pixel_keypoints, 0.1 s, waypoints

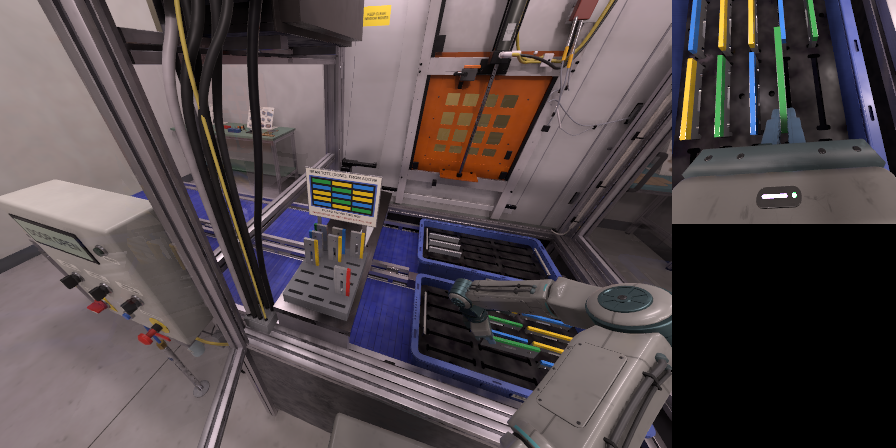R 518 382 751, 57 76 29, -33 55 -77, 9. Base. Head 16 35. Camera 1615, 0 -81 -58

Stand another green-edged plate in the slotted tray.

R640637494653667490653675500 B500500499 E496500
